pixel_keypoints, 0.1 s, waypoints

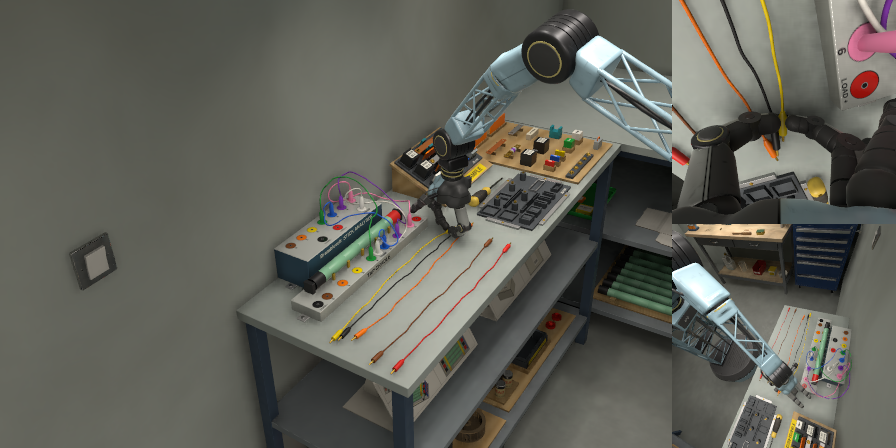R 312 17 2009, 4 82 57, -51 -47 72, 5, tips 0 -16 159, 30 125 157, 0 12 161, -30 122 159. Base. Camera 1099, -7 -85 -52

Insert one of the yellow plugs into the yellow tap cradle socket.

R613451499612508500609504497t500517489i500493506m500474481r500495504 B500500500
